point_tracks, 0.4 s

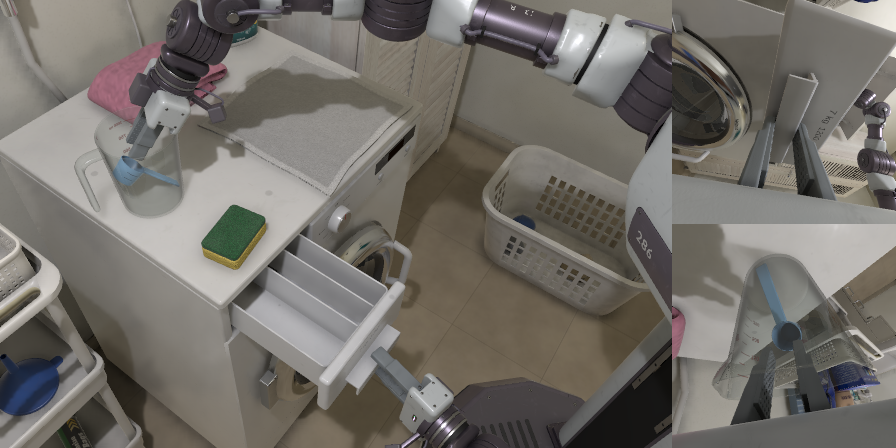R -316 -114 917, -57 65 50, 32 74 -59, 24. L 59 208 931, -66 -60 45, 6 -63 -77, 24. Camera 860, 5 -64 -77
0: (165.3, 91.5, 0.857)
1: (130.9, 140.8, 0.931)
2: (134.1, 159.6, 0.904)
10: (427.9, 410.4, 0.878)
11: (373.8, 347.7, 0.914)
12: (370.9, 360.4, 0.948)

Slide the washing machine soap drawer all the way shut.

0: (178.6, 58.6, 0.823)
1: (141.7, 112.5, 0.896)
2: (145.4, 131.2, 0.870)
10: (414.5, 402.8, 0.885)
11: (360.5, 344.5, 0.930)
12: (359.4, 350.7, 0.946)
